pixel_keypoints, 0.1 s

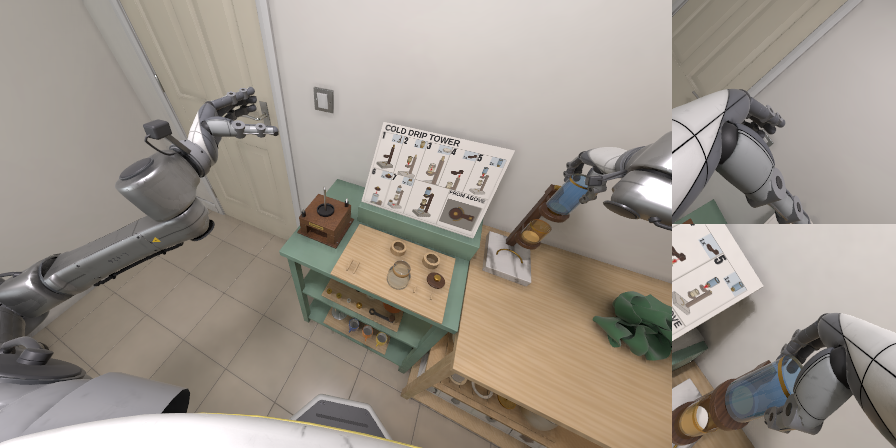R 610 -92 608, 31 50 80, 13 -86 49, 52, tips 13 16 134, 26 83 135, 7 84 136, -11 47 60. L -150 -222 473, 86 -38 33, 50 73 -46, 104, tips 9 10 133, 25 -112 135, 7 -113 135, -11 -113 131. Base. Camera 749, 0 -66 -75

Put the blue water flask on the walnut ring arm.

R763396515740461519732435506t499516498i499493499m500493498r500500500 L359353500435356500413308500 B500500500
